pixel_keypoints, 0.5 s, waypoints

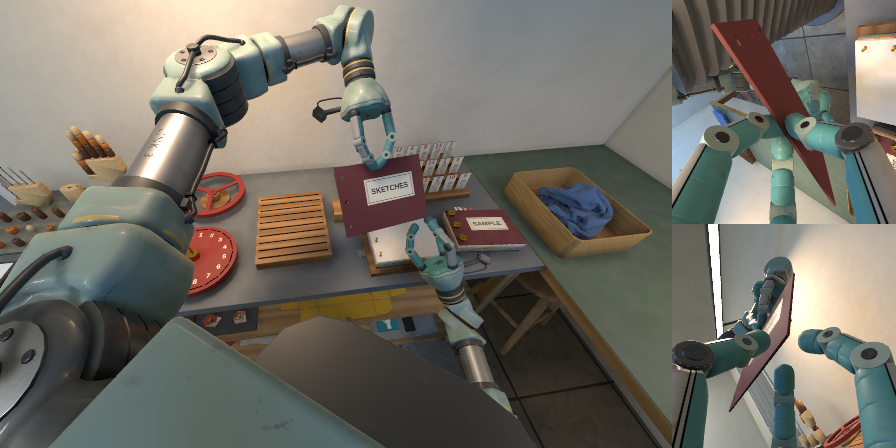R 194 5 560, -40 -90 -18, -34 -4 94, 26, tips 0 -21 146, 18 11 147, -18 11 146. L 76 -119 505, 20 97 12, -34 -5 94, 0, tips 0 8 146, 5 -4 146, -5 -4 145. Base. Head 28 48. Camera 623, 0 -66 -75

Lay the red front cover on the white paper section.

R601559502589487503579486487t500506500i495496500m504497500 L526314500531411531545403466t499473481i473523472m529518472 B500500500 E500500
